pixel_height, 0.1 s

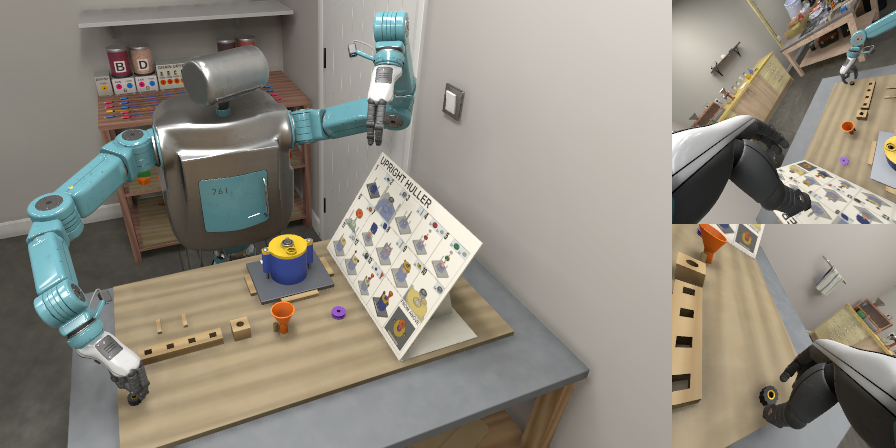R -400 829 644, -1 100 0, 88 0 -47, 25, tips 15 19 125, 15 74 125, 7 43 75. L 94 432 1020, 0 100 0, 14 0 99, 68, tips 15 -5 124, 23 -88 126, 7 -88 125. Base. Camera 881, 1 55 83, 100 -1 0

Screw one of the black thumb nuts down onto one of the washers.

R132392039t500500500i500500500m500500500 L375130449500500500501t500500500i500500500m500501500 B500500500
